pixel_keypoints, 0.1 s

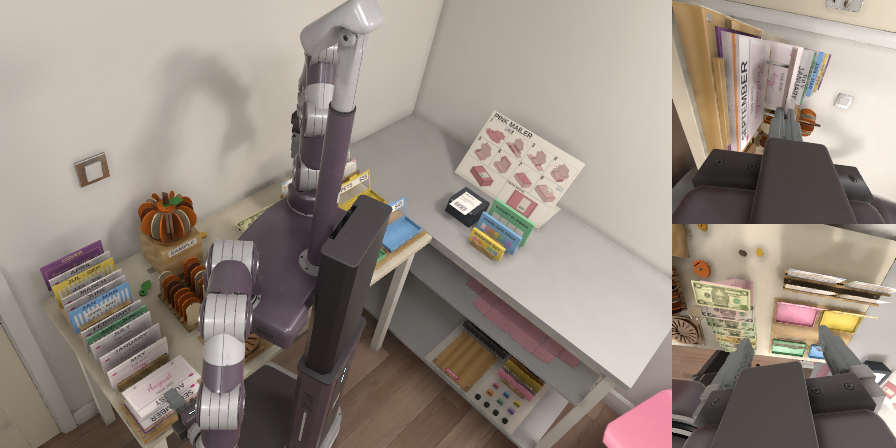R -102 -244 1710, -14 69 71, 43 -60 67, 94. L -414 434 1359, -70 -43 57, -1 -79 -61, 3. Base. Camera 1434, 13 -69 -71

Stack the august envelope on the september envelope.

R471337500 L362802503335754505337759502 B500500500
